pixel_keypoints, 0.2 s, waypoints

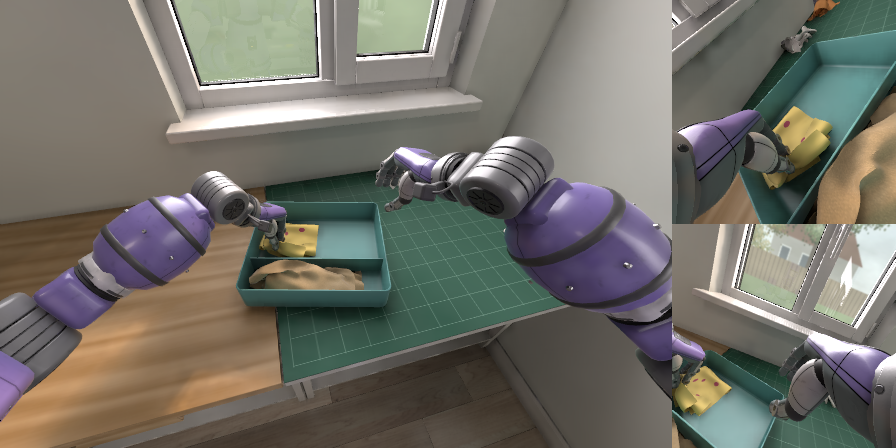R 96 -58 486, -31 44 84, -15 -90 41, 39, tips 15 20 124, 21 74 126, 4 74 125, -13 74 122. L -145 47 624, -4 76 65, -38 59 -71, 0, tips 17 -41 126, 22 -53 127, 7 -50 127, -13 -47 121. Base. Head 2 45. Camera 515, 0 -71 -71

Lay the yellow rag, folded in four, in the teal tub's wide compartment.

R587389500553475497546432502t500500500i500500499m500500500r500500500 L433463492t503460480i496525488m498513493r500499500 E499500
